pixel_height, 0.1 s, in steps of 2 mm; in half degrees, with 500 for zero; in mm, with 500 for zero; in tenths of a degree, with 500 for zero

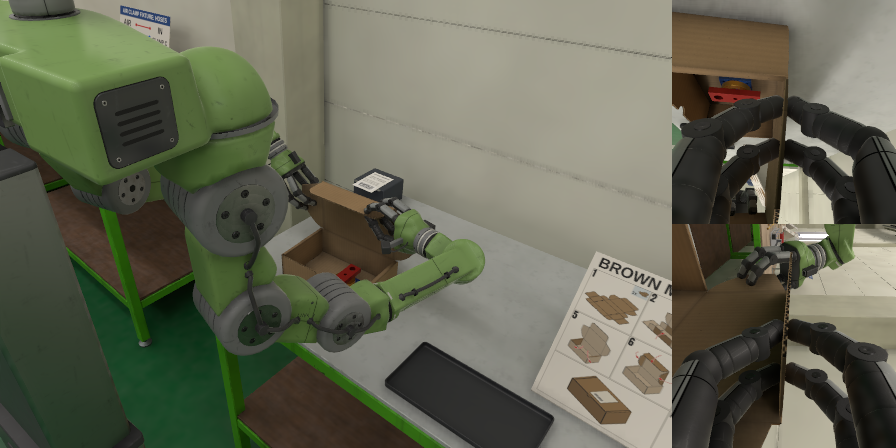R 92 587 957, -60 5 80, -6 -100 2, 0, tips 19 -5 146, 18 8 147, -18 5 146, -18 -7 146. L -65 664 1135, 55 76 -34, 53 0 85, 0, tips 18 7 146, 18 -6 146, -18 -8 146, -18 5 145. Base. Camera 1614, 0 54 84, 100 0 0

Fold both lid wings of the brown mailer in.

R375216508511502476500t500518490i500470482m500474485r500527484 L309201475500500500500t500481489i500527484m500528484r500477487 B500500500
